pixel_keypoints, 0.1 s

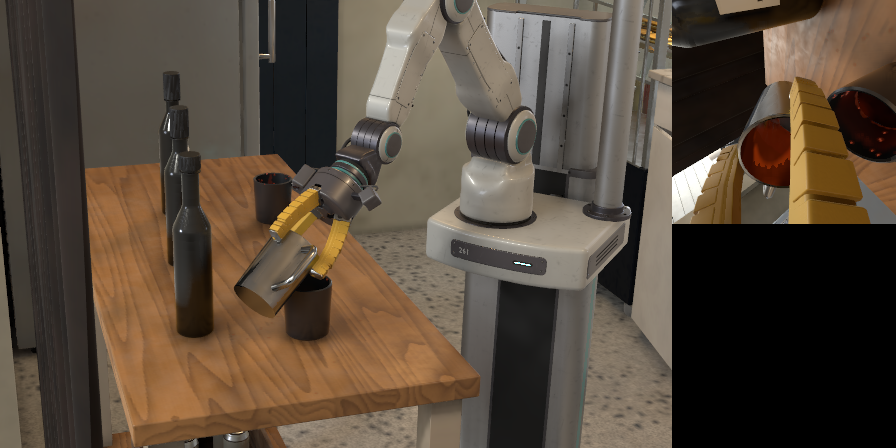R -71 48 1663, -55 73 -40, 35 64 68, 76. Camera 762, 1 -94 -35

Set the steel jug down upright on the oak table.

R495456496440518497462570495
